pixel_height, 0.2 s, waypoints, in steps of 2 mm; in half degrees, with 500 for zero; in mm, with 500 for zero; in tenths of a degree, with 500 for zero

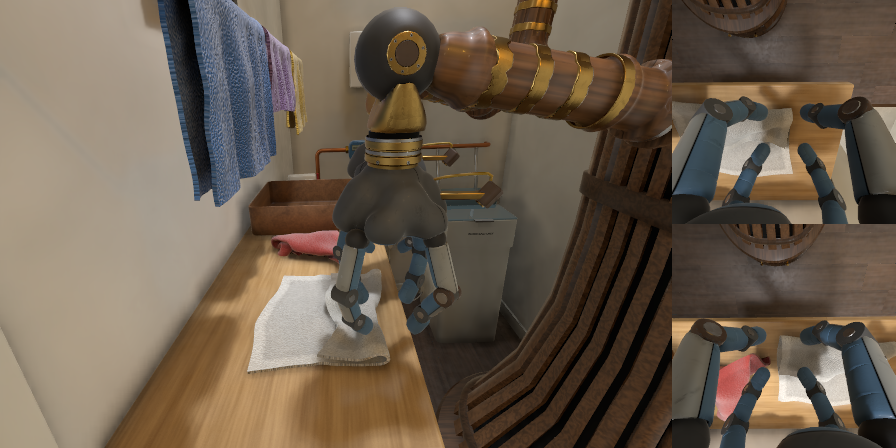R 80 251 570, -1 100 0, -72 -1 -70, 66, tips 0 -45 178, 42 0 178, 0 41 178, -42 0 178. L 56 253 362, -1 100 0, 70 1 -72, 65, tips 0 42 179, 42 0 179, 0 -42 179, -42 0 179. Base. Camera 1202, -1 36 93, 100 3 0

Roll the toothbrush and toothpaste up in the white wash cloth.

R381242471500500503494t500504500i495500499m500495499r504500499 L384308470499500503495t500498499i496500499m500504499r504500499 B500500500
